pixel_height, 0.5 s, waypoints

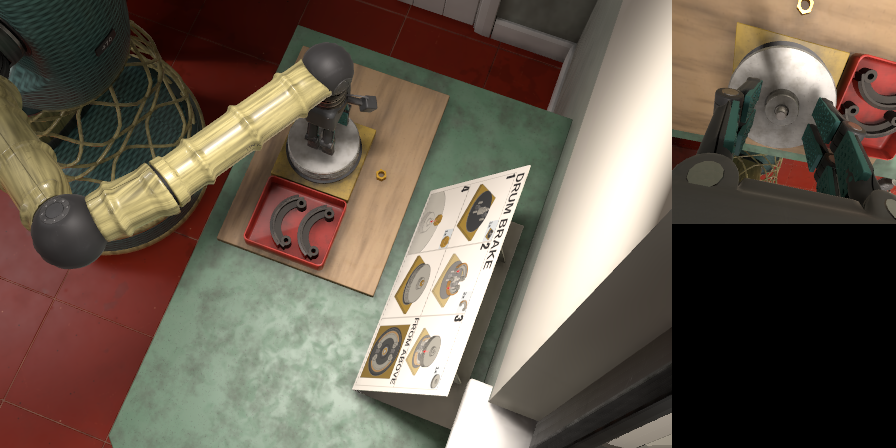R -1 1625 768, 1 100 0, -41 1 -91, 54. Camera 1766, 1 94 34, 100 -1 0

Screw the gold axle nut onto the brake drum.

R376151123500548500491
